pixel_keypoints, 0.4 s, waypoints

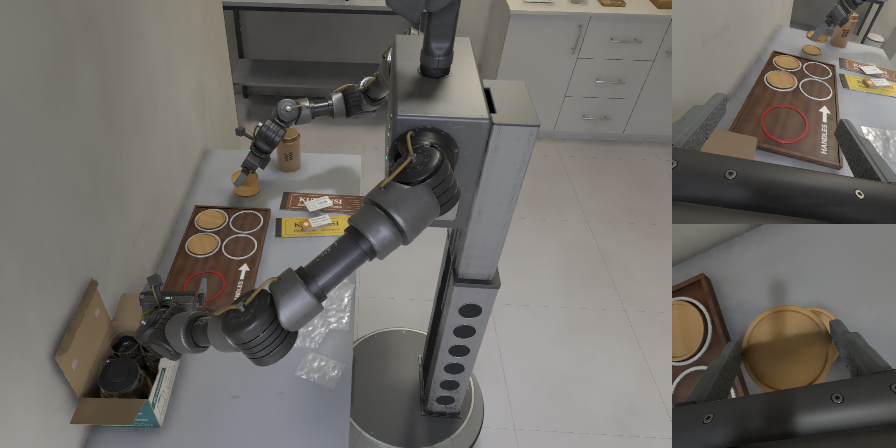R -306 -163 1784, -53 54 66, 23 -66 72, 88. L -377 143 1294, -8 -40 91, 100 2 10, 110. Base. Camera 1175, 1 -74 -67

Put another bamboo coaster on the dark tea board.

R423411464407467455405438454 L332628500
